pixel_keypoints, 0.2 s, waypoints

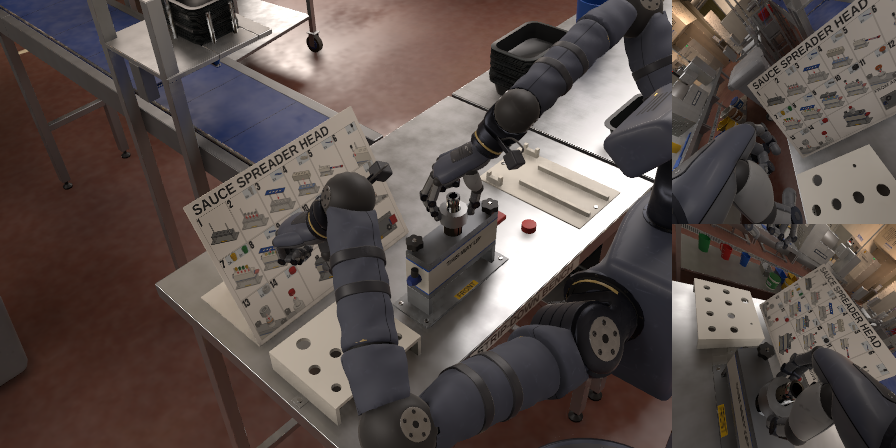R 214 -25 1340, 9 76 65, -100 6 8, 44, tips 14 16 124, 24 75 126, 6 75 125, -10 41 57, -22 41 51. L -38 67 1183, 9 75 66, 79 35 -51, 29, tips 16 -16 107, 16 -78 108, 6 -43 74, -10 -40 66, -22 -39 60. Base. Camera 1070, -9 -75 -66

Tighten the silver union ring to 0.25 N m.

R616400498628484493603474505t504521496i498488498m500489497r500500500l500500499 L467475499488570498463551500t500501500i500500500m499499500r500500500l500500499 B500500500
